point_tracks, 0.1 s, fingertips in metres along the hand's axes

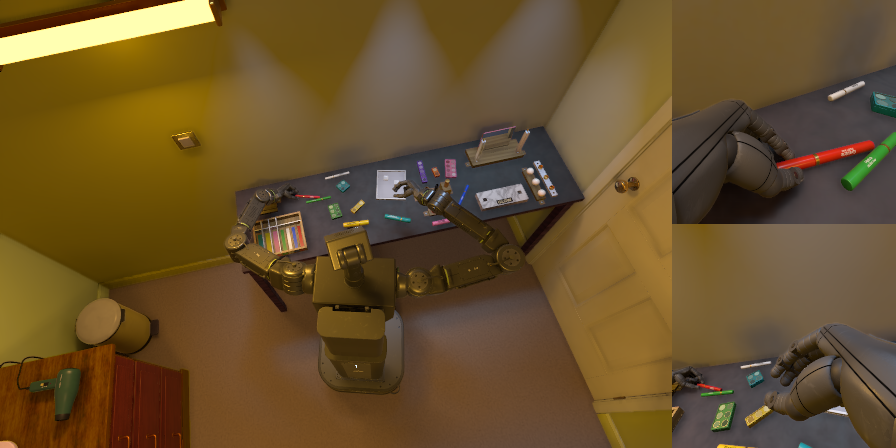R 235 -124 1528, -76 24 60, 7 -89 45, 14, tips 13 26 104, 20 52 105, 5 52 106, -9 33 56, -18 33 50. L -182 -138 1863, 77 36 52, -12 89 -44, 3, tips 13 -26 104, 13 -47 106, 6 -37 62, -8 -34 55, -18 -33 50. Base. Camera 1586, -8 -45 -89
0: (422.6, 182.1, 1.456)
1: (395.1, 195.1, 1.520)
2: (395.1, 187.7, 1.535)
3 thumb: (0.013, 0.026, 0.104)
4 index: (0.020, 0.052, 0.105)
5 middle: (0.005, 0.052, 0.106)
6 ring: (-0.009, 0.033, 0.056)
7 little: (-0.018, 0.033, 0.050)
10: (275.4, 183.7, 1.800)
11: (296.4, 196.2, 1.858)
12: (297.3, 192.1, 1.868)
13 thumb: (0.013, -0.026, 0.104)
14 index: (0.013, -0.047, 0.106)
15 middle: (0.006, -0.037, 0.062)
16 ring: (-0.008, -0.034, 0.055)
17 little: (-0.018, -0.033, 0.050)
base: (0.000, 0.000, 0.000)

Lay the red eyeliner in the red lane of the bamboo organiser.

10: (275.5, 183.5, 1.799)
11: (296.5, 195.9, 1.857)
12: (297.3, 192.2, 1.866)
13 thumb: (0.013, -0.034, 0.102)
14 index: (0.014, -0.041, 0.103)
15 middle: (0.006, -0.037, 0.059)
16 ring: (-0.008, -0.034, 0.053)
17 little: (-0.018, -0.033, 0.048)
base: (0.000, 0.000, -0.001)
